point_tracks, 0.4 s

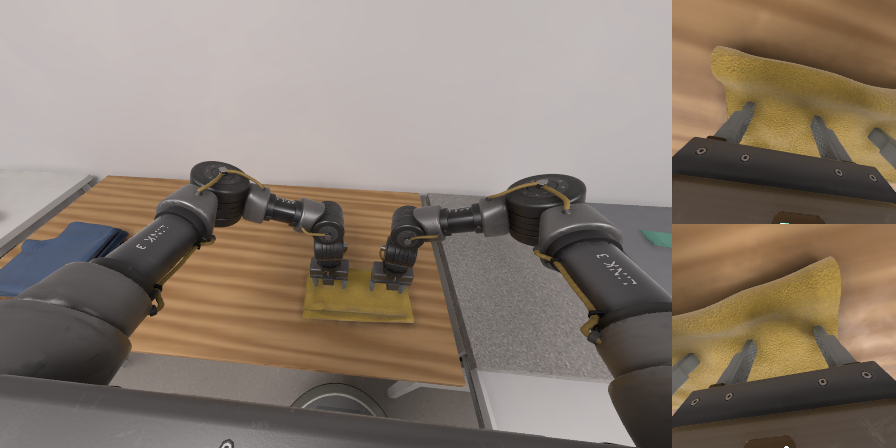R 162 207 722, 0 66 75, 100 7 -6, 80. L -19 195 731, 0 66 75, 100 7 -6, 79. Base. Head 5 48. Camera 827, 0 -67 -74
0: (392.5, 268.1, 0.632)
1: (369.7, 285.9, 0.725)
2: (401.1, 288.5, 0.719)
10: (328.5, 263.2, 0.642)
11: (344.4, 284.0, 0.729)
12: (314.1, 281.4, 0.734)
base: (0.000, 0.000, 0.000)
head: (0.088, 0.838)

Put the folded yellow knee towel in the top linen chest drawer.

0: (387.0, 271.6, 0.625)
1: (364.7, 288.8, 0.719)
2: (396.4, 292.4, 0.711)
10: (322.5, 264.6, 0.640)
11: (340.6, 286.1, 0.725)
12: (307.4, 282.2, 0.734)
head: (0.091, 0.837)
